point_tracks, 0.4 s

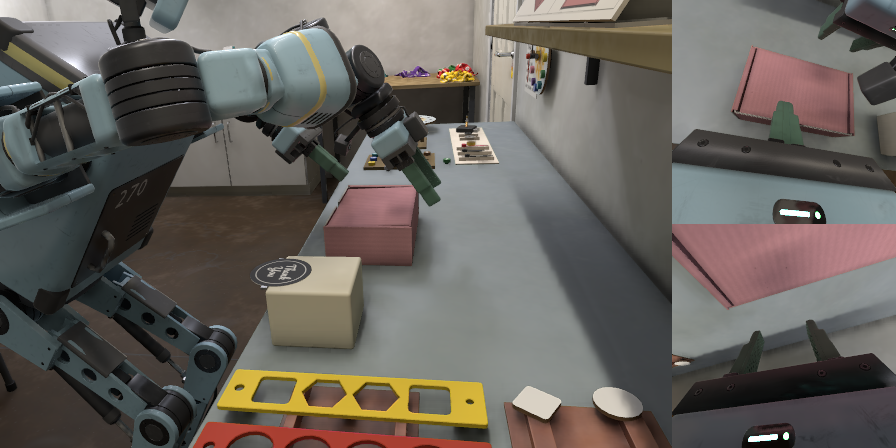R 149 -56 791, 60 76 25, 19 -43 88, 60. L 7 -91 899, 77 64 8, -19 35 -92, 0. Base. Camera 349, -7 -93 -36
0: (386.5, 125.0, 0.762)
1: (429.7, 197.0, 0.756)
2: (431.0, 178.0, 0.826)
10: (287.0, 127.6, 0.889)
11: (338.1, 173.0, 0.889)
12: (340.2, 170.2, 0.908)
base: (0.000, 0.000, 0.000)

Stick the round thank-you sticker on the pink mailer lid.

0: (339.3, 133.4, 0.682)
1: (390.6, 209.1, 0.705)
2: (394.8, 174.7, 0.763)
10: (316.2, 103.7, 0.895)
11: (353.1, 160.7, 0.893)
12: (355.3, 159.4, 0.912)
